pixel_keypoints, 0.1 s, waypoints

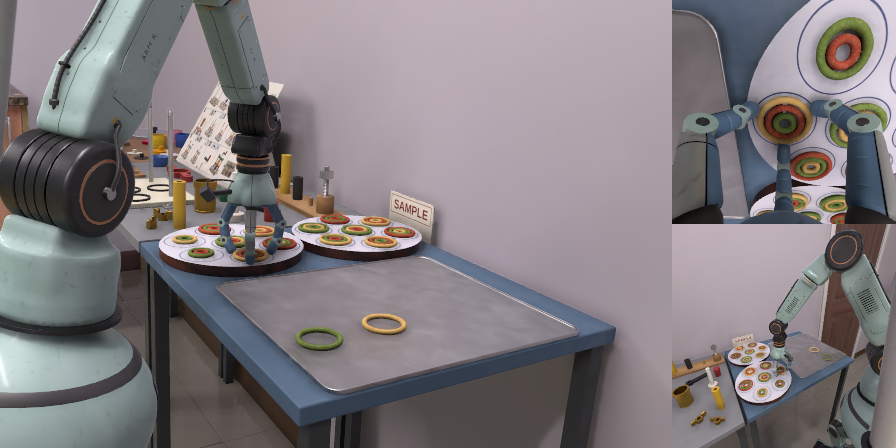R -159 48 1252, -6 96 26, -9 -27 96, 66, tips 0 -40 146, 36 21 147, -36 21 147. Base. Camera 419, 5 -96 -26

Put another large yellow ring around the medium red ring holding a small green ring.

R416440499414546496415523502t500495500i504502500m496502500 B500500500
